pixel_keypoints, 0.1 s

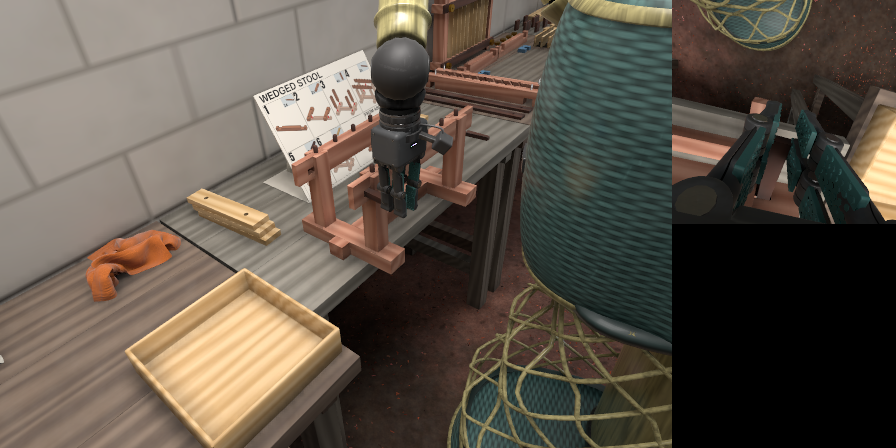R 111 -42 791, 8 80 60, -70 47 -53, 18. Base. Camera 1438, -10 -80 -59

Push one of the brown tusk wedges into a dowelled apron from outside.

R557368509560456501554465513 B500500500
